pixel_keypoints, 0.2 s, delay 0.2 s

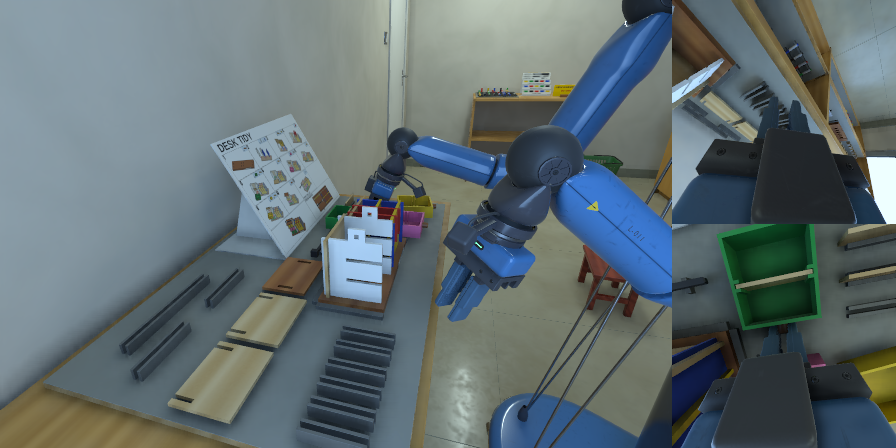R 95 -11 1018, -30 82 49, 30 -41 86, 13. L 164 113 525, -29 82 49, 43 57 -70, 18. Base. Camera 1267, -4 -91 -42

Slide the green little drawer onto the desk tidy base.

R563409469545472476546468466 B500500500
